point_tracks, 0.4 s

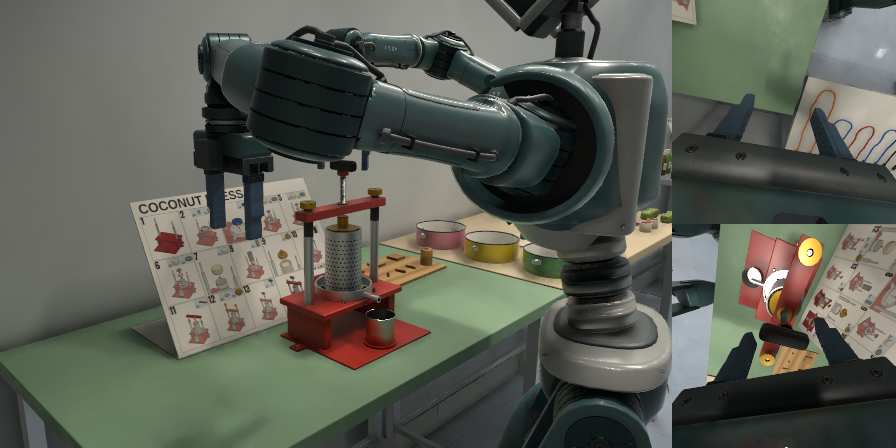R 13 -113 1104, 0 97 24, -98 -5 20, 72. L -132 0 777, 0 97 24, 70 17 -69, 70. Base. Camera 485, 0 -97 -24
0: (342.0, 96.2, 1.076)
1: (366.4, 162.7, 1.095)
2: (317.8, 161.4, 1.113)
10: (230.2, 131.0, 0.749)
11: (254.9, 229.4, 0.746)
12: (215.0, 217.8, 0.808)
base: (0.000, 0.000, 0.000)

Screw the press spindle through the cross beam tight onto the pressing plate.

0: (342.2, 96.0, 1.075)
1: (356.4, 160.4, 1.124)
2: (327.2, 163.4, 1.083)
10: (230.3, 131.0, 0.748)
11: (255.0, 229.3, 0.746)
12: (215.1, 217.7, 0.808)
